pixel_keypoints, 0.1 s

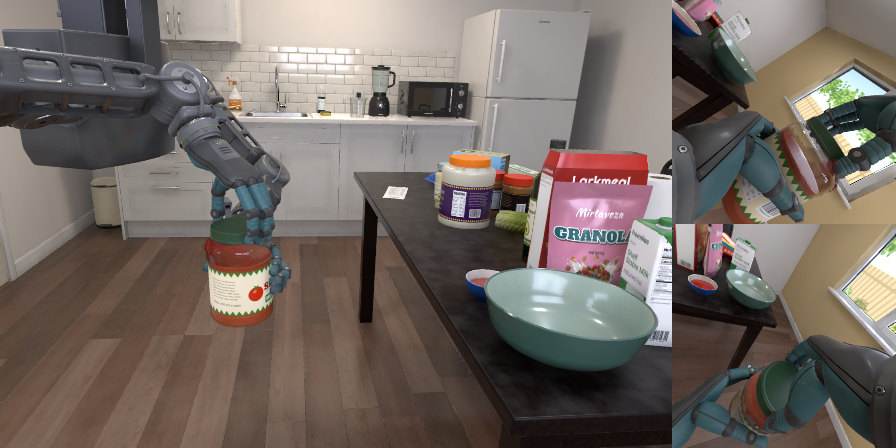R -147 6 714, -3 95 30, 85 18 -50, 77, tips 14 2 124, 22 94 125, 3 95 125, -13 90 122. L -149 71 735, -20 22 -96, -98 -12 17, 93, tips 10 8 124, 19 -99 125, 3 -100 126, -12 -101 122. Base. Camera 423, 2 -95 -30

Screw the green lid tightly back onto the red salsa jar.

R401388498396494509415516483t504550489i499470498m501483498r501493500 L427533501377559493436569505t509449501i500528502m501519499r500506501 B500500500
